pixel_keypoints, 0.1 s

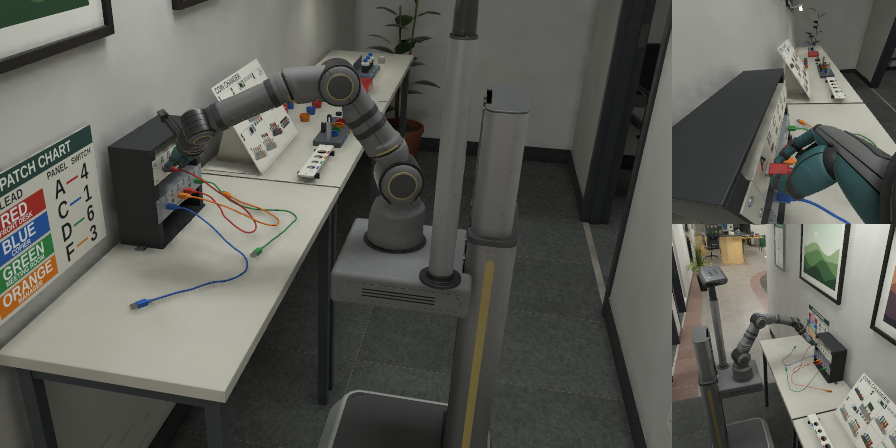R -397 -135 1620, -73 53 42, 40 -17 90, 3, tips 10 30 104, 17 54 106, 6 38 53. Base. Camera 797, 2 -90 -44

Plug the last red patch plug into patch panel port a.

R368370500332416498340413502t501498500i501501500m500500500 B500500500
